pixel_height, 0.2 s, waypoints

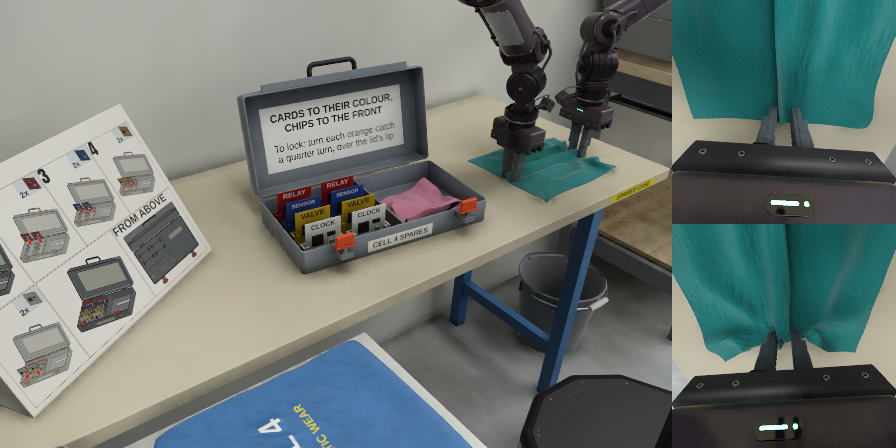R 578 623 1328, -1 100 0, -52 -1 86, 17. L 390 624 1206, 0 100 0, 51 0 -86, 17. Base. Camera 638, 0 53 85, 100 0 0

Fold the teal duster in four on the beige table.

R577151010500500499491 L509174011500500500492 B500500500
